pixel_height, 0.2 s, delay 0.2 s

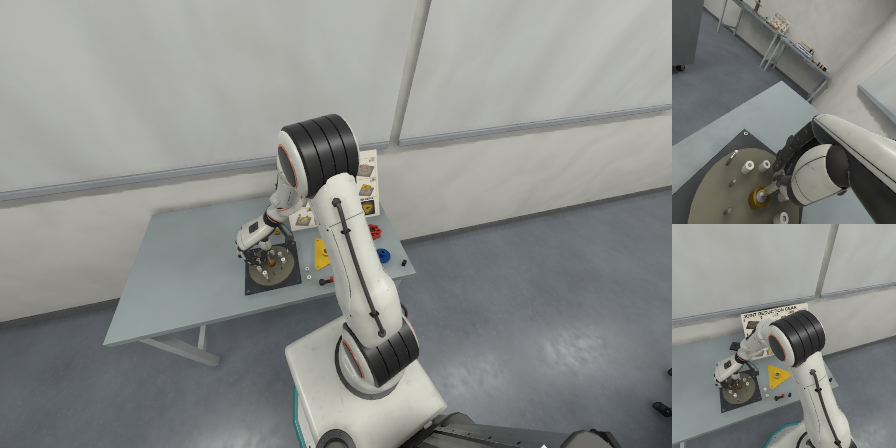R -297 754 448, -7 100 -2, -95 -7 -30, 3, tips 21 55 177, 34 79 178, 9 80 177, -14 60 79, -31 59 72. Camera 804, 0 77 64, 100 0 0

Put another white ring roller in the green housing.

R258258044500500500497t500509498i499495498m500496498r500500500l501500500
